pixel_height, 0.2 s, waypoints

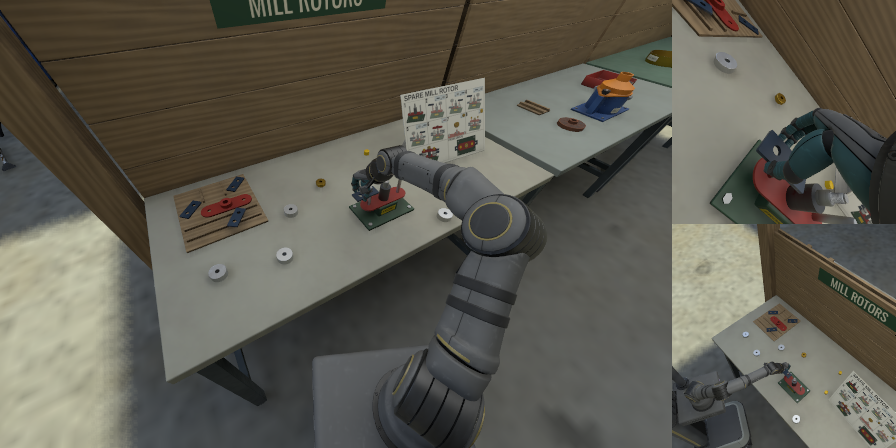R 81 555 612, 5 100 1, -51 1 86, 29, tips 13 18 104, 18 59 105, 4 60 105. Base. Head -6 49. Camera 670, 0 75 66, 100 0 0

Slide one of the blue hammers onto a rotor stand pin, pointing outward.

R360197099500500500485t503530489i499479493m500488496 E499500
